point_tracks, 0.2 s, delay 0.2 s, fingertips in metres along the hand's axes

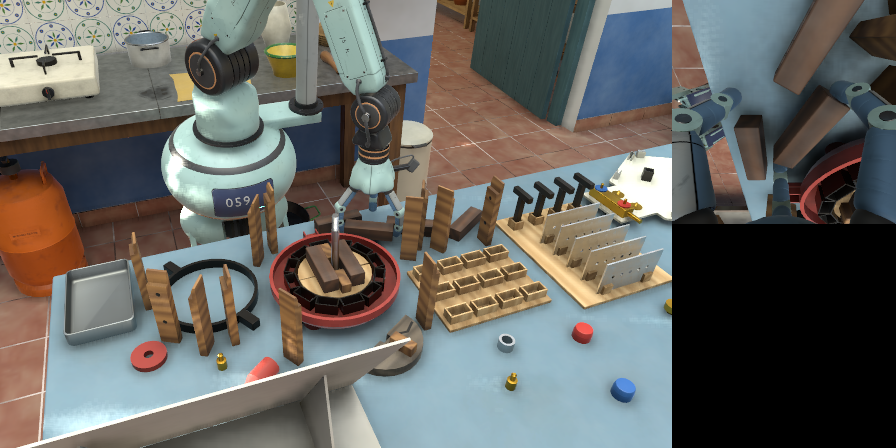R 72 -7 1120, 0 81 59, -15 58 -80, 103, tips 0 -56 148, 56 26 147, -55 25 147. Base. Camera 687, 1 -81 -59
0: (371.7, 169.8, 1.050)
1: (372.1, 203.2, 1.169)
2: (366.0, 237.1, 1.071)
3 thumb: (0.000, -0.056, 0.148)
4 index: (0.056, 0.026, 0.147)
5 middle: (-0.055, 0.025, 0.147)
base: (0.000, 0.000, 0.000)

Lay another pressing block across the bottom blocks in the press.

0: (346.5, 146.1, 1.004)
1: (343.7, 185.2, 1.118)
2: (347.5, 214.9, 1.031)
3 thumb: (0.000, -0.057, 0.148)
4 index: (0.040, 0.023, 0.148)
5 middle: (-0.040, 0.023, 0.147)
